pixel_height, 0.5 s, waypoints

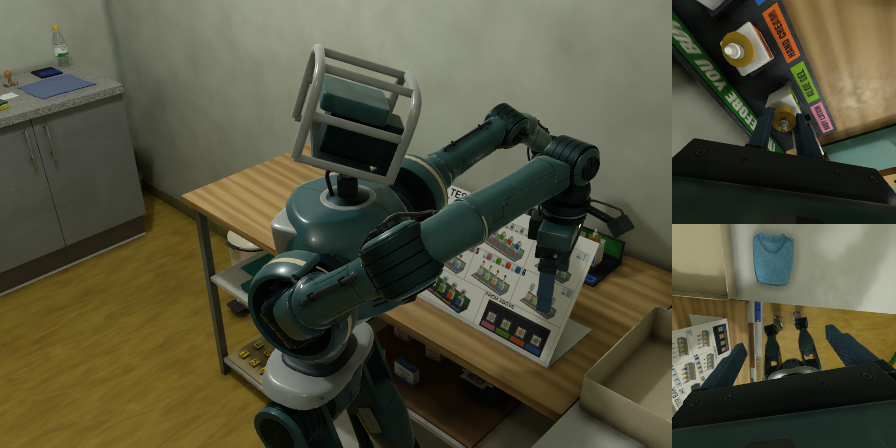R 313 628 878, 0 100 0, -47 0 -88, 110. L 524 966 1689, -1 100 0, -100 -1 -1, 29. Base. Camera 1073, -2 50 87, 100 4 0

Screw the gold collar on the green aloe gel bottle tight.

R553282446 L535213107500492499512 B500500500
